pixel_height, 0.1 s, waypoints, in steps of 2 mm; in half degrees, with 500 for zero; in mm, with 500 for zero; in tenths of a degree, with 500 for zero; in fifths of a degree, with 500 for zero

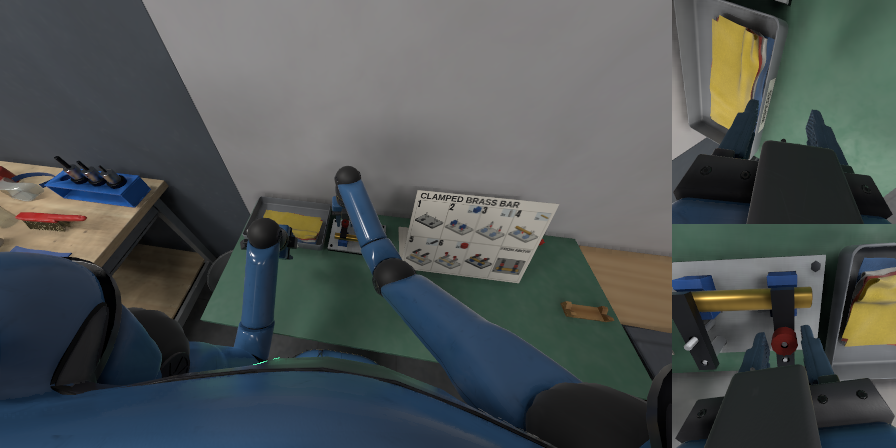R 35 689 500, 0 100 0, -100 0 1, 39. L -155 648 370, 5 93 37, -6 37 -93, 58. Base. Head 9 54. Camera 1621, 0 81 58, 100 0 0

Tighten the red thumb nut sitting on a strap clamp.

R344221466500500500461 L288245487500500500501 B499500500 E501500
